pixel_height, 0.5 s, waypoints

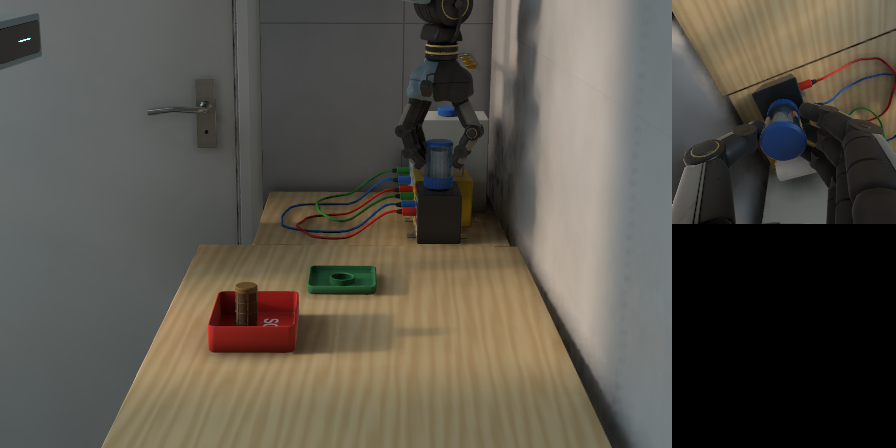R 190 431 2011, 0 100 1, -91 0 42, 45, tips 0 -36 176, 30 28 177, 0 32 177, -30 28 177. Base. Camera 585, 0 27 96, 100 0 0

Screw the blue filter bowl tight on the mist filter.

R436154155500605501485t500513497i500499500m500495499r500499500 B500500500
